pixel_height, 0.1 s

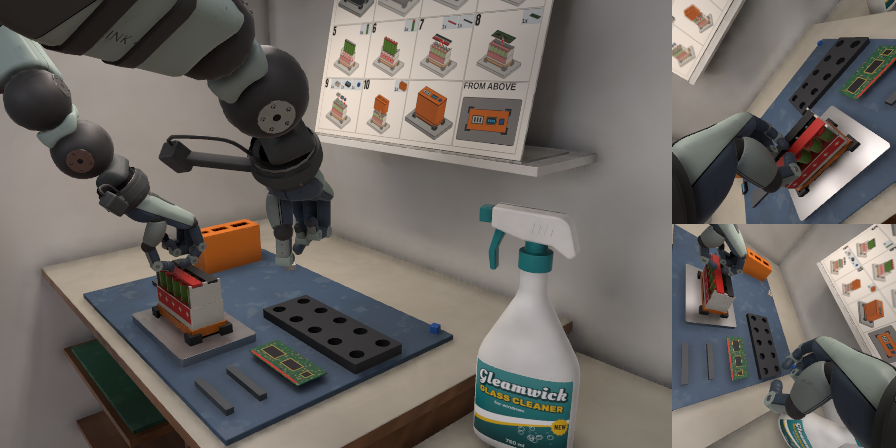R -46 201 555, -1 100 1, 25 0 97, 10, tips 15 23 90, 15 56 91, 6 37 62, -8 33 56. L -223 276 734, 0 100 0, -78 0 -63, 1, tips 14 -29 91, 15 -48 92, 5 -36 62, -8 -34 55. Base. Camera 378, -1 28 96, 100 2 0

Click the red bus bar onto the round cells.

R295260177500500500501t500500500i500500500m500500500 L176270102500500500499t501498498i501503498m500500499r500500499 B500500500
